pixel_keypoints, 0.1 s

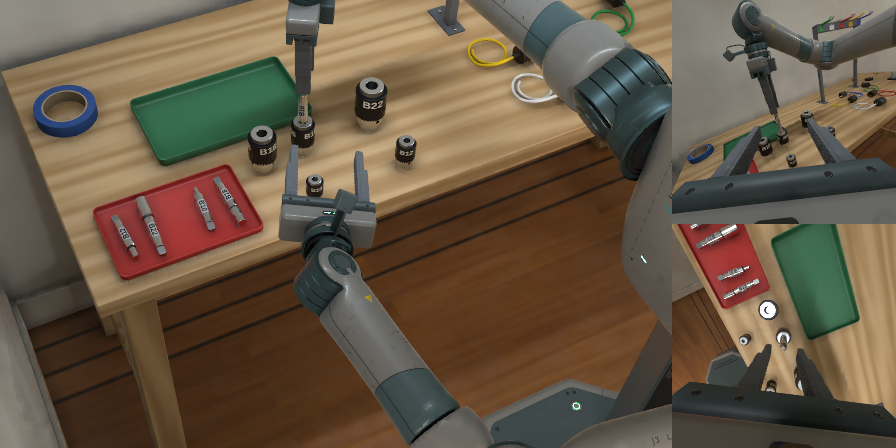R -52 -246 1559, -3 62 78, 8 -78 62, 46. L -14 -97 1401, -2 -66 75, 99 9 10, 85. Camera 1242, 3 -63 -78

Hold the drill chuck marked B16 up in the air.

R469191500 L493471532520382521451386522
